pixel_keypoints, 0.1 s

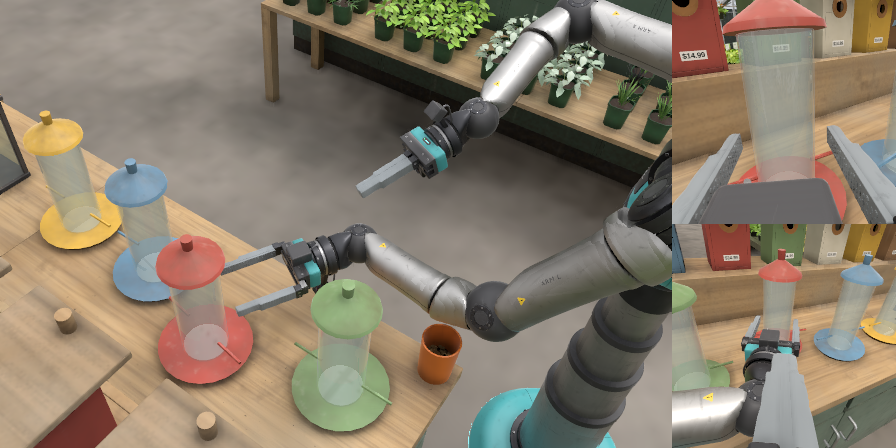R 48 -59 1065, -85 53 -8, -46 -64 62, 0. L -167 106 1051, -91 32 -27, -41 -68 61, 80. Camera 1817, 4 -70 -71

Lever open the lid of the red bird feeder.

R587391500532452499524440502 L450566491373570491392638490
